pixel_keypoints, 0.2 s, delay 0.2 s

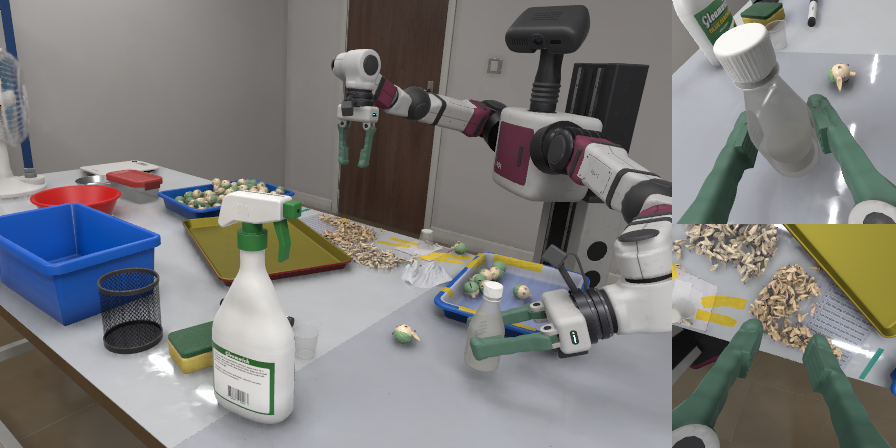R 41 -150 1132, -8 97 23, -83 -20 53, 37. L 193 149 646, -93 26 26, 18 -29 94, 40. Camera 402, 5 -95 -31

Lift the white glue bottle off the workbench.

R521323500 L692577579612582602603600629
